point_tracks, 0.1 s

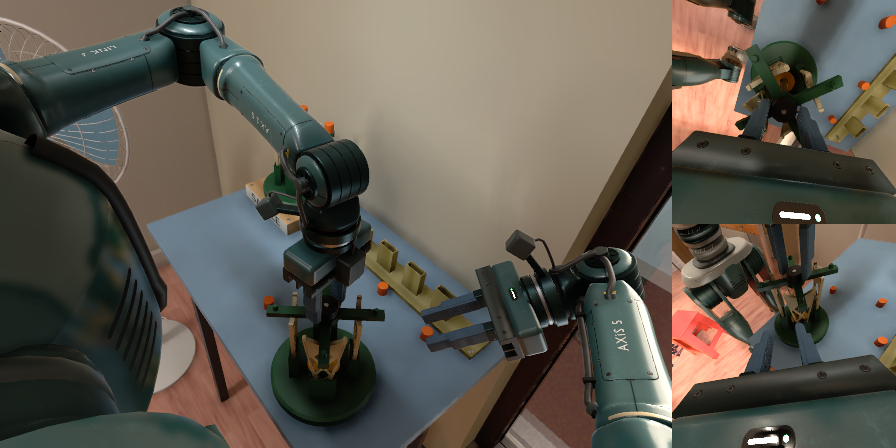R 128 136 543, -89 34 31, 1 -64 77, 32. L -13 107 568, -5 77 64, 65 -46 60, 40. Base. Camera 1430, 4 -77 -64
0: (528.0, 301.4, 0.506)
1: (436.5, 345.3, 0.522)
2: (429.9, 311.6, 0.563)
10: (328.5, 235.9, 0.491)
11: (339.4, 289.4, 0.586)
12: (310.2, 314.6, 0.550)
base: (0.000, 0.000, 0.000)

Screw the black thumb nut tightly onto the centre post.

10: (328.4, 235.9, 0.491)
11: (338.7, 286.6, 0.589)
12: (310.6, 317.8, 0.546)
